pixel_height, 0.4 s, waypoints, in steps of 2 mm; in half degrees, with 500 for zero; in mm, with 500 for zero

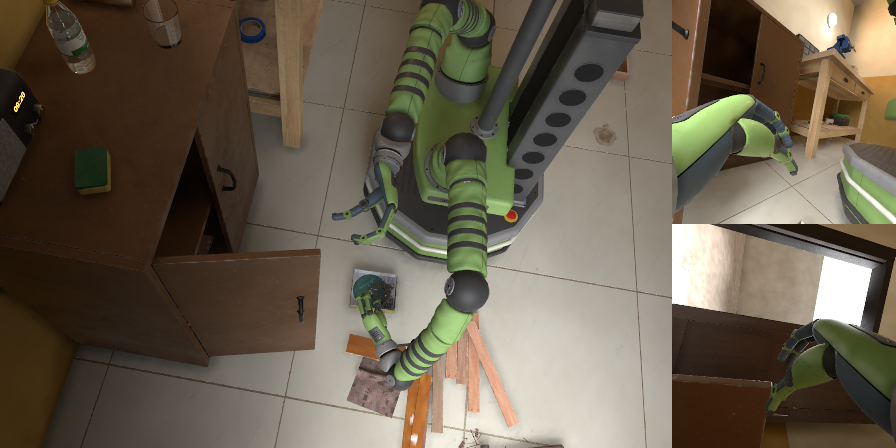R 81 1132 544, -76 29 -58, 52 -26 -81, 62, tips 15 2 145, 23 80 143, 6 79 143. L 198 1689 572, 2 48 88, 74 58 -34, 22, tips 15 -22 147, 23 -60 144, 6 -60 144. Camera 2010, 4 90 44, 100 -5 0

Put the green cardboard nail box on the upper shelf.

R333252426507496526500t500500499i500500500m500500500 L380299107484539539501t500500500i500500500m500500500
